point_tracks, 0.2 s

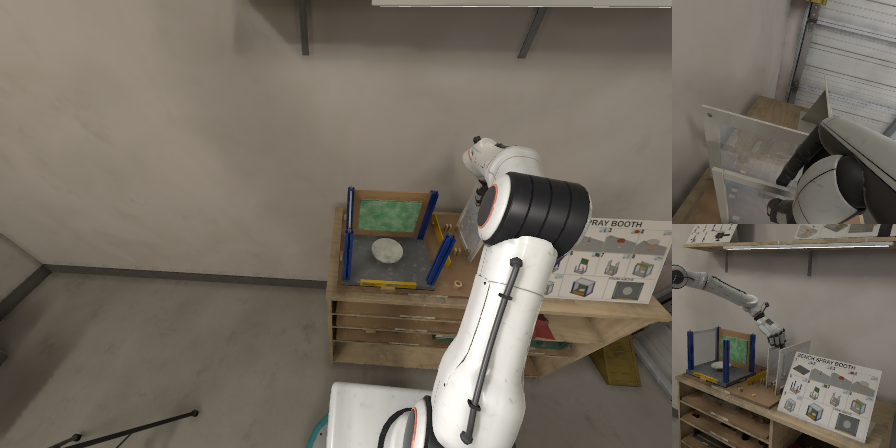R 547 -77 904, 4 41 91, 98 14 -10, 5, tips 21 47 177, 22 85 178, 9 62 105, -14 57 94, -30 56 84. Base. Camera 821, 0 -72 -70
0: (503.9, 184.1, 0.795)
1: (481.1, 201.6, 0.906)
2: (488.3, 202.5, 0.903)
3: (0.021, 0.047, 0.177)
4: (0.022, 0.085, 0.178)
5: (0.009, 0.062, 0.105)
6: (-0.014, 0.057, 0.094)
7: (-0.030, 0.056, 0.084)
base: (0.000, 0.000, 0.000)

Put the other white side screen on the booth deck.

0: (504.0, 183.9, 0.795)
1: (481.7, 201.5, 0.905)
2: (487.9, 202.4, 0.903)
3: (0.021, 0.050, 0.177)
4: (0.022, 0.082, 0.178)
6: (-0.014, 0.057, 0.093)
7: (-0.029, 0.056, 0.085)
